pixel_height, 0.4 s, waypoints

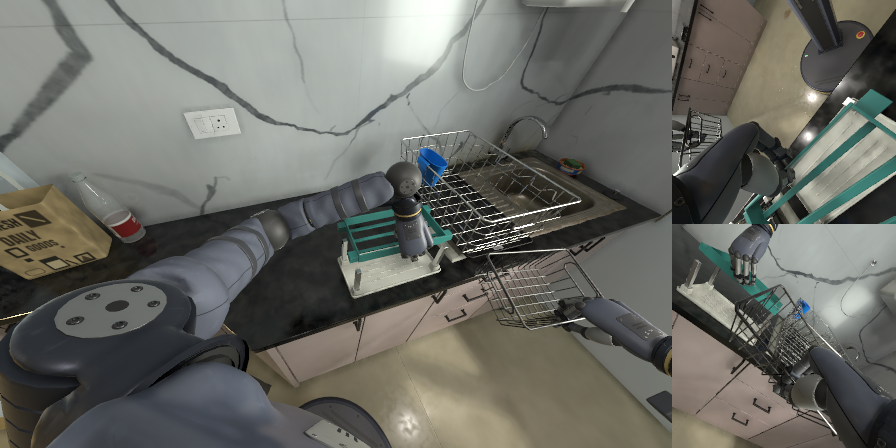R 471 484 177, 1 96 29, -25 -28 93, 0, tips 13 51 122, 21 48 125, 3 52 125, -12 48 120, -27 53 109. L 185 482 377, 21 87 44, -20 -41 89, 2, tips 15 -36 124, 21 -54 126, 4 -53 125, -13 -48 122, -28 -50 110. Base. Head 30 46. Camera 845, 0 72 70, 100 0 0

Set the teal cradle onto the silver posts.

R559323362501500500500t503510495i499494497m501496498r500498499l500499500 L409253353501500500498t499491497i500506497m500501500r500500500l500500500 B500500500 E499500
